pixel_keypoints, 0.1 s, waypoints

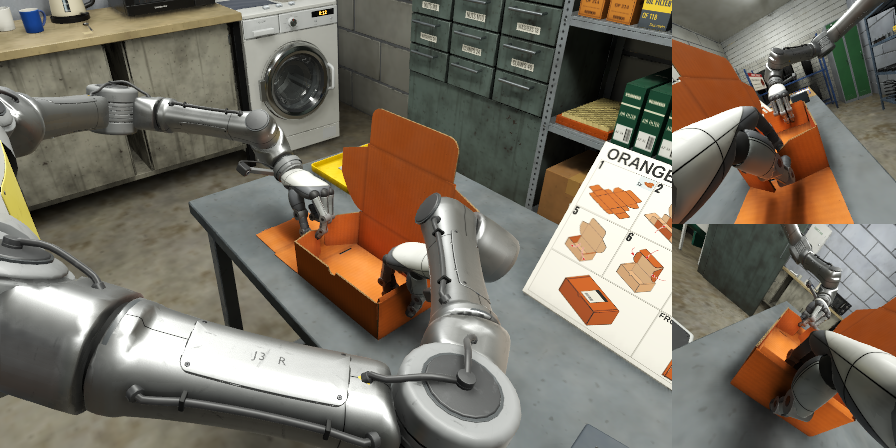R 108 132 934, -7 74 67, -64 -55 54, 18, tips 14 24 135, 24 58 133, 6 58 132, -12 53 67. L -41 27 1081, 17 98 6, -69 8 71, 0, tips 19 -45 122, 19 -62 125, 7 -48 68, -11 -47 60. Base. Camera 667, -3 -84 -55

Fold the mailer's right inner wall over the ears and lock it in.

R573552509565629514555616505t503527494i500499500m500499500r500497498 L468432502475521501482520501t496484495i506527480m500500500r500501500 B500500500
